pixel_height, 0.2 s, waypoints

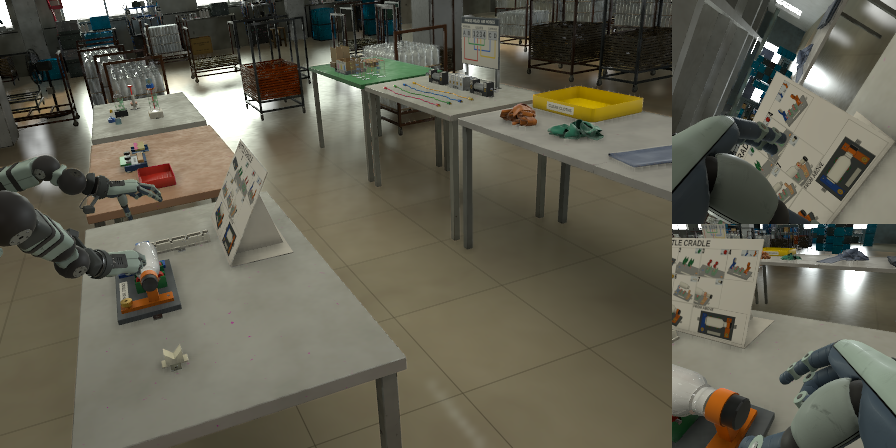R -569 614 1266, -26 66 71, 93 -1 35, 37, tips 12 6 104, 13 73 105, 6 37 63, -8 34 55. L -602 563 1538, 33 89 33, -87 42 -27, 81, tips 13 10 103, 20 -89 104, 5 -89 105, -9 -34 55. Base. Camera 794, -4 40 92, 100 10 0

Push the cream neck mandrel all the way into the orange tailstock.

done
